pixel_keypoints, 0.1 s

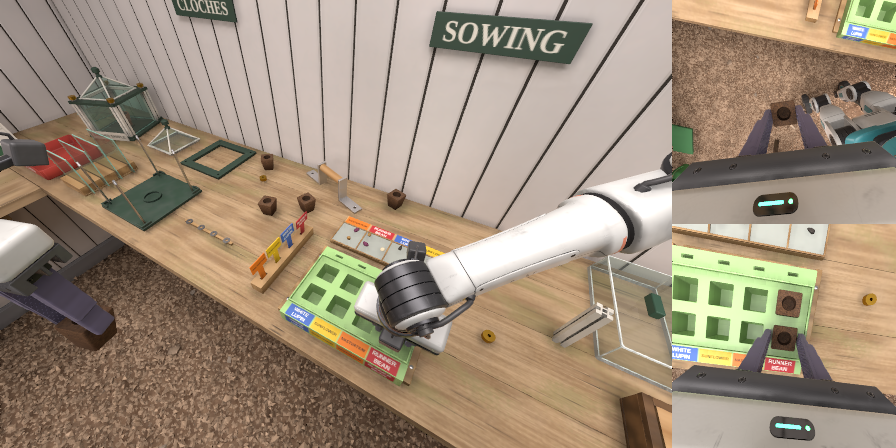R 113 208 507, 13 51 85, 88 34 -34, 48. L -330 122 341, 0 70 72, 98 14 -13, 43. Base. Head 0 46. Camera 563, 0 -69 -72

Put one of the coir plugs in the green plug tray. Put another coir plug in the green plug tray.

R568620510542643492575668491 L161557499265644500228632499 B500500500
